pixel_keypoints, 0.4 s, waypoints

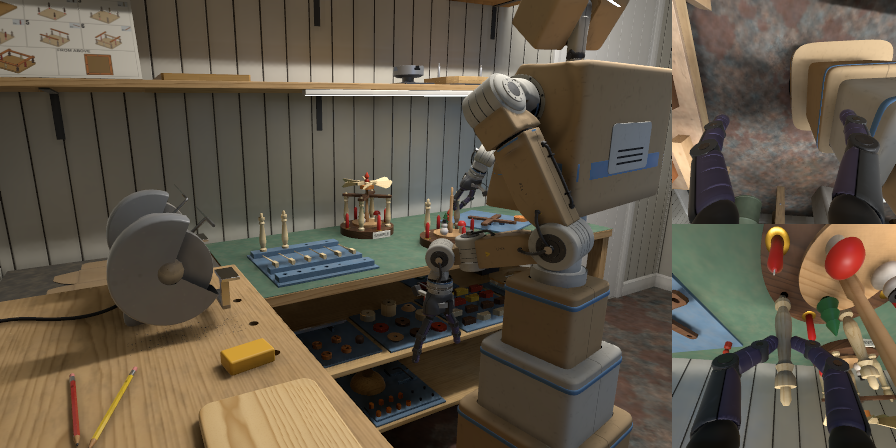R 466 -66 1719, -26 74 61, -84 13 -52, 11, tips 0 -14 145, 0 13 147. L 246 300 1092, 1 97 24, 80 -15 57, 126, tips 0 75 146, 0 -74 147. Base. Camera 1263, -1 -97 -24

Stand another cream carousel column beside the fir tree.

R635437502622474499618476503t500521489i500466480 L601614500 B500500500
